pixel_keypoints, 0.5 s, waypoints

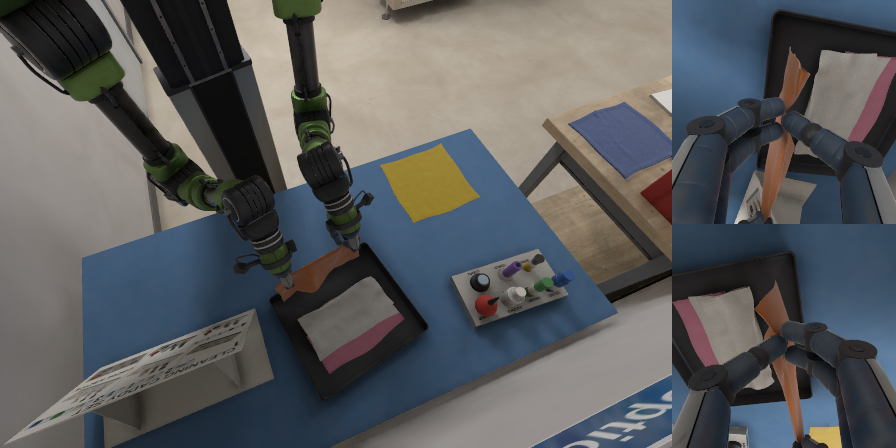R -121 119 762, 4 48 87, -46 -77 45, 0, tips 0 -6 144, 12 6 146, -12 7 145. L 21 42 799, 4 48 87, 59 70 -41, 0, tips 0 8 143, 12 -8 145, -12 -7 145. Base. Camera 1738, -3 -47 -88

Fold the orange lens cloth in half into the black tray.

R459590450469621457464605461t500505498i500496499m500496499 L529529452529564461524554460t500498499i500502499m500503499 B500500500
